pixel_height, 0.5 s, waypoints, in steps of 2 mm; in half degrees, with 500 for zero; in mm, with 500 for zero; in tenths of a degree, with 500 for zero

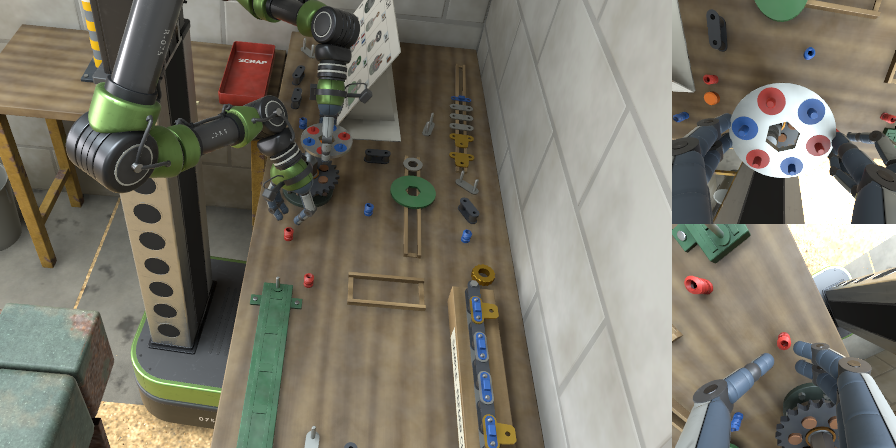R -19 1000 975, 0 100 1, -87 -1 49, 21, tips 0 -20 145, 12 19 147, -12 19 147. L 52 898 1111, 1 100 1, -3 1 -100, 104, tips 0 60 146, 12 -61 147, -12 -61 147. Base. Camera 1894, 6 72 69, 100 -8 0

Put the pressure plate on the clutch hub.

R289217442500501500501t500500500i500500500m500500500 L310140486500482500485t500469500i500526501m500526501 B500500500
